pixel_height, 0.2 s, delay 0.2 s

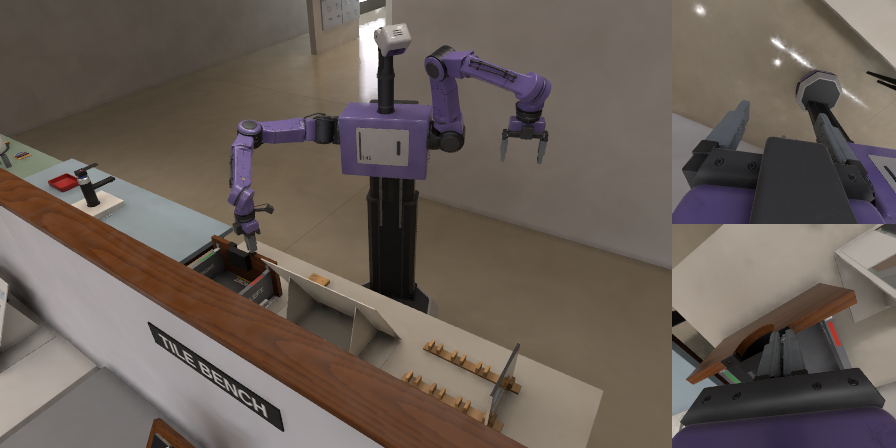R -361 971 1315, 0 100 0, 58 0 -82, 8. L 519 659 1277, 0 100 0, -96 0 26, 94. Base. Camera 1157, -4 56 83, 100 6 0

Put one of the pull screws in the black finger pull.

R251247183500500500492 L520156498500500500500 B500500500
